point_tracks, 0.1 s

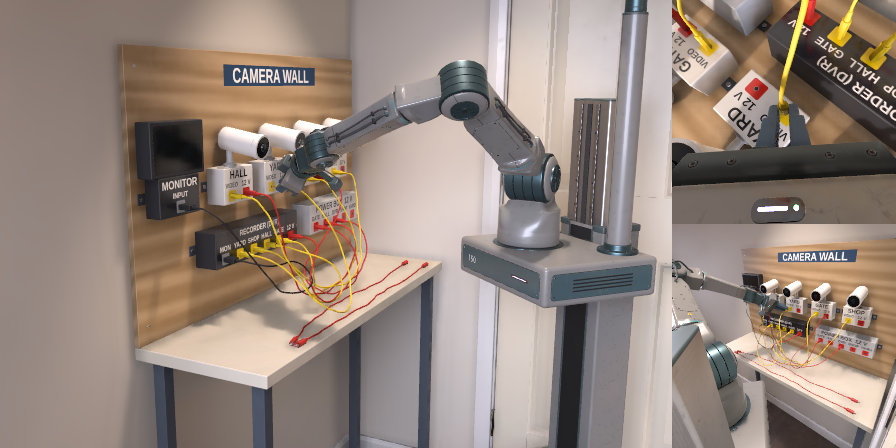R -133 -98 1784, -45 31 84, -32 82 -47, 11. Base. Camera 542, 0 -98 -19
0: (301.2, 165.9, 1.683)
1: (283.7, 178.9, 1.791)
2: (279.3, 188.7, 1.776)
base: (0.000, 0.000, 0.000)

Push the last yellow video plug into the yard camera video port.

0: (298.0, 165.8, 1.687)
1: (279.9, 180.5, 1.793)
2: (277.0, 186.9, 1.783)
